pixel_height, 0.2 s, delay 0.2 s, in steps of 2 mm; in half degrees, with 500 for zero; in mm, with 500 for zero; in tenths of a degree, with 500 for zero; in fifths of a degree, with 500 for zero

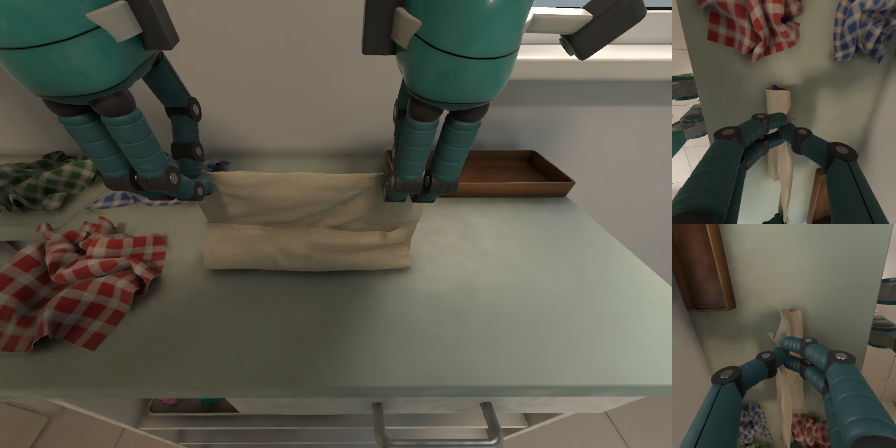R 60 120 195, 0 96 26, -2 26 -96, 0, tips 0 -3 142, 12 6 145, -12 6 144. L -129 118 193, 0 97 25, 1 -25 97, 0, tips 0 4 141, 12 -5 145, -12 -5 145. Base. Head 0 42. Camera 1049, 0 67 74, 100 0 0

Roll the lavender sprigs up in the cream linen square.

R405212457502500500500t500517490i500484492m500486493 L178211458502500500500t500484491i500515493m500516492 B500500500
